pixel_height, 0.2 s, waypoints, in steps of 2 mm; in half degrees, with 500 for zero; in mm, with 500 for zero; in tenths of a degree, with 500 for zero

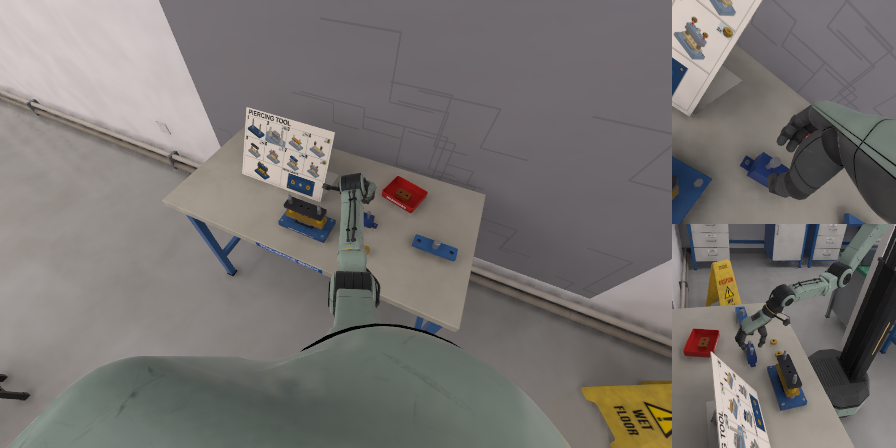R 87 818 685, 0 100 0, 44 0 90, 48, tips 20 23 148, 31 90 150, 8 90 150, -13 49 79. Base. Camera 1713, 0 81 59, 100 0 0

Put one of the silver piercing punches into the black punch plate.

R357206441501500500483t500509500i500491500m500490500r500500500 B500500500
